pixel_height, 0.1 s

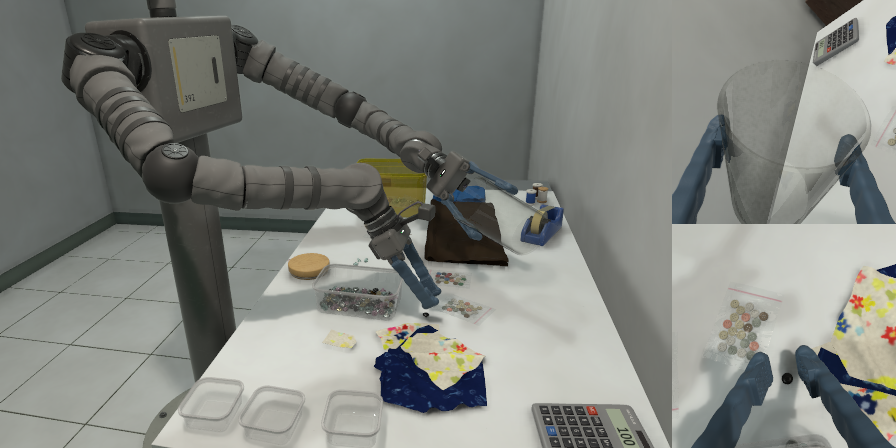R 157 508 860, 51 85 -16, -30 0 -95, 24. L 295 376 957, 44 30 -84, -57 82 0, 101. Camera 558, -2 37 93, 100 5 0

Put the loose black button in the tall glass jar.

R428306024 L490210183500500500491
